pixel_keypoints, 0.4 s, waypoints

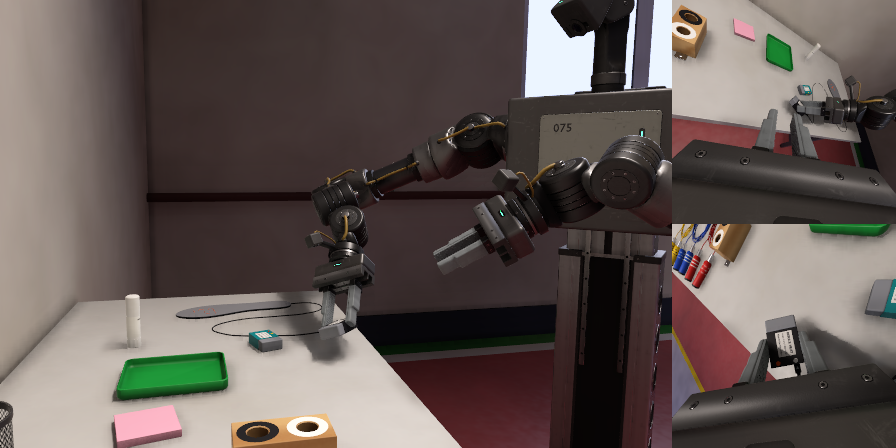R 5 174 972, -10 79 -61, -82 27 50, 41. L 166 55 827, -84 50 23, -4 -48 88, 20. Camera 345, 1 -99 -11

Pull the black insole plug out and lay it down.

R506558478503632468488648475 L637512562569562543578585548
